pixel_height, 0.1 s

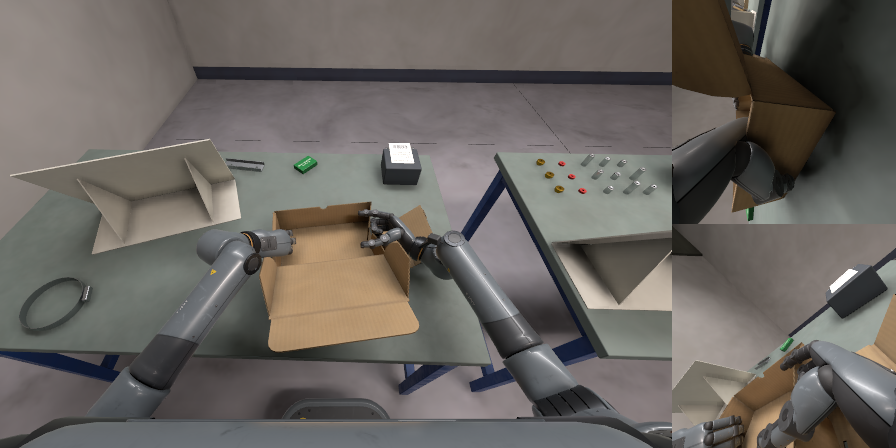R 77 583 442, -99 11 1, 2 5 100, 59, tips 18 -6 123, 28 95 126, 6 44 75, -13 40 66. L -160 637 421, -13 80 59, -99 -4 -17, 6, tips 13 -32 123, 24 -54 122, 6 -56 123, -13 -54 121. Base. Head 0 52. Camera 660, 0 79 62, 100 0 0

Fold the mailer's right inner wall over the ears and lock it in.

R364230068500500501502t494499500i500502500m500500500r500500500 L279249003503501500494t505487497i500501499m500500500r500501500 B500500500
